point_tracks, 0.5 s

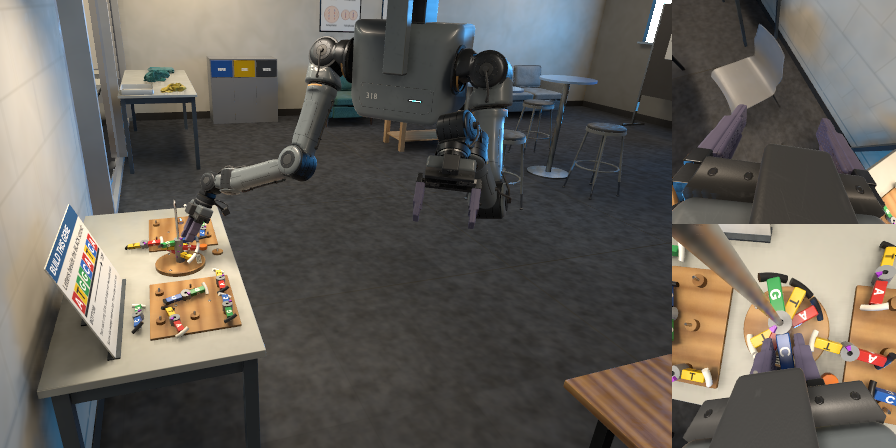R -518 43 1743, -44 89 5, -60 -34 72, 27. L 207 -14 957, -21 89 -41, -97 -13 22, 94. Base. Camera 854, 4 -91 -40
0: (201.5, 204.6, 1.737)
1: (189.4, 237.8, 1.726)
2: (184.2, 233.0, 1.760)
10: (450.3, 163.4, 1.006)
11: (413.1, 211.9, 0.970)
12: (473.3, 219.7, 0.945)
base: (0.000, 0.000, 0.000)

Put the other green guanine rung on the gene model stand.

0: (205.9, 195.5, 1.708)
1: (199.7, 230.9, 1.702)
2: (190.2, 226.1, 1.730)
